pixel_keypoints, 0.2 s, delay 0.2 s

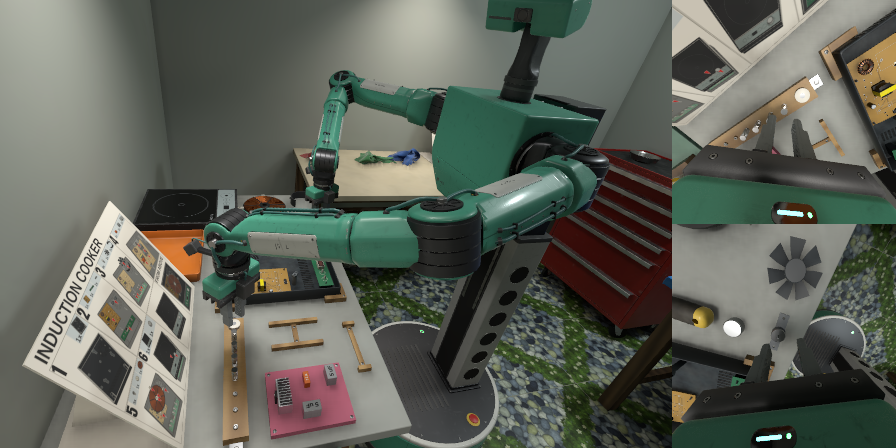R -56 -20 1212, -11 86 50, 71 -28 64, 38. L -217 193 743, -12 86 50, 50 -38 77, 24. Base. Camera 661, 12 -86 -50

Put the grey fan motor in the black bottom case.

R484451505475500505487493505 L396567501405625501390643501 B500500500
